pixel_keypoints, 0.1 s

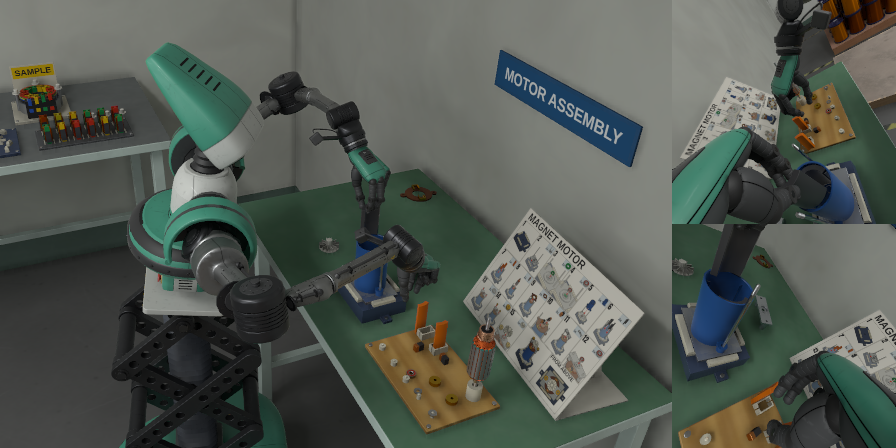R 165 151 1604, -3 84 54, 50 -46 73, 25, tips 15 27 124, 23 67 126, 6 67 126, -10 40 66, -21 39 59. L 73 -44 1721, -1 87 49, -67 -37 64, 4, tips 19 -37 124, 21 -57 125, 7 -55 124, -10 -43 56, -22 -42 51. Base. Camera 1161, 3 -84 -54

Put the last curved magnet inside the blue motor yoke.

R577533500t500500500i500500500m500500500r500500500l500500499 L532406502527471501532476503t504461478i498521490m498518489r500501500l501500500 B500500500
